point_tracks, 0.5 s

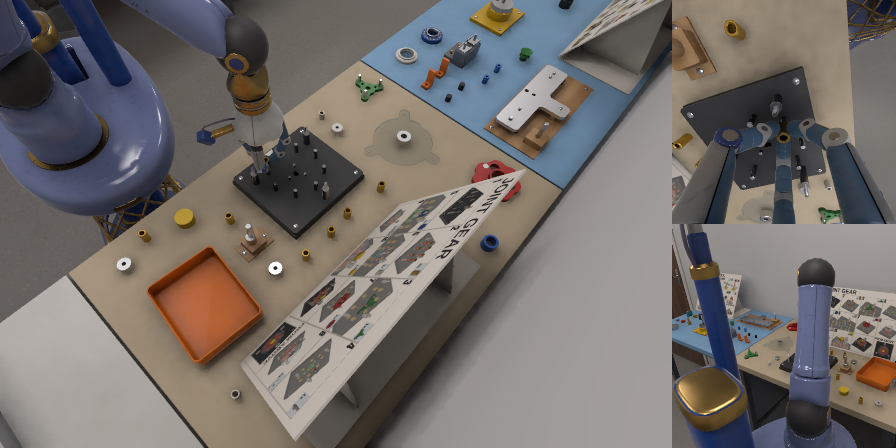R -136 -123 746, -3 47 88, 1 -88 47, 10, tips 0 -14 146, 11 6 146, -11 6 146. Base. Camera 1517, 3 -47 -88
0: (255.1, 114.9, 0.640)
1: (264.0, 165.8, 0.739)
2: (265.4, 153.3, 0.753)
3: (0.000, -0.014, 0.146)
4: (0.011, 0.006, 0.146)
5: (-0.011, 0.006, 0.146)
base: (0.000, 0.000, 0.000)

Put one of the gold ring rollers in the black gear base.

0: (256.6, 123.5, 0.658)
1: (265.4, 170.0, 0.759)
2: (266.3, 161.8, 0.768)
3: (0.000, -0.007, 0.143)
4: (0.004, 0.002, 0.142)
5: (-0.003, 0.000, 0.141)
